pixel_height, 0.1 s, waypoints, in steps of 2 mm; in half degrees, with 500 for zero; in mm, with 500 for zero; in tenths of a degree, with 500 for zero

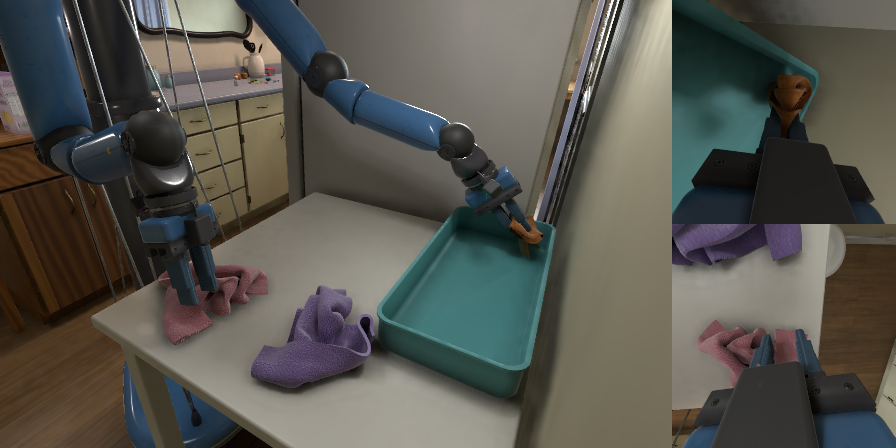R -206 340 454, 15 97 -17, -37 -10 -92, 33. L 378 349 678, 65 73 -19, 70 -68 -21, 14. Base. Camera 1218, 0 45 89, 100 0 0

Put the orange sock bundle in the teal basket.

R197288439500501500501 L512235425501500513494 B500500500
